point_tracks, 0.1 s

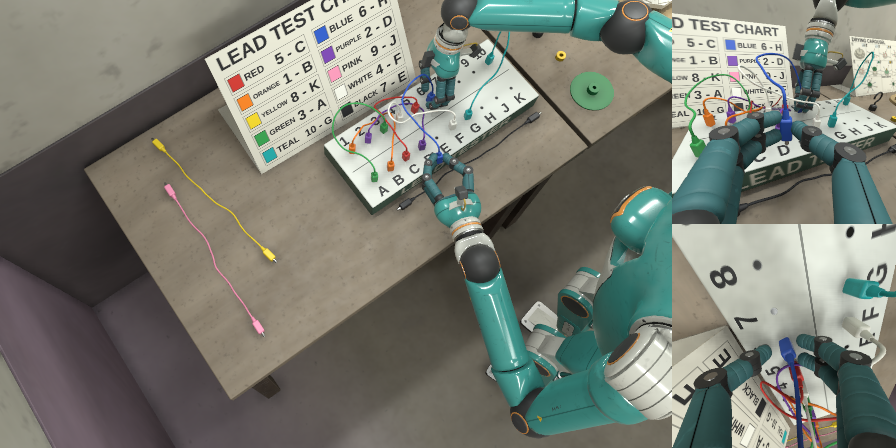R 205 -284 1442, -12 50 86, 37 83 -43, 27, tips 0 -22 145, 12 22 147, -12 23 146. L 209 -126 1332, -25 -86 45, 97 -24 8, 9, tips 0 16 145, 12 -11 146, -12 -9 147. Base. Camera 1351, 0 -32 -95
0: (443.4, 53.4, 1.339)
1: (424.5, 84.9, 1.452)
2: (433.8, 101.0, 1.432)
3: (0.000, -0.022, 0.145)
4: (0.012, 0.022, 0.147)
5: (-0.012, 0.023, 0.146)
10: (458.4, 211.3, 1.278)
11: (445.4, 159.0, 1.333)
12: (431.7, 162.3, 1.331)
13: (0.000, 0.016, 0.145)
14: (0.012, -0.011, 0.146)
15: (-0.012, -0.009, 0.147)
base: (0.000, 0.000, 0.000)

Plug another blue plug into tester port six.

0: (443.6, 52.5, 1.336)
1: (424.7, 84.3, 1.449)
2: (433.9, 100.2, 1.429)
5: (-0.012, 0.022, 0.146)
10: (458.4, 211.3, 1.278)
11: (443.3, 159.6, 1.333)
12: (433.8, 161.9, 1.332)
13: (0.000, 0.005, 0.141)
14: (0.012, -0.003, 0.143)
15: (-0.012, -0.001, 0.143)
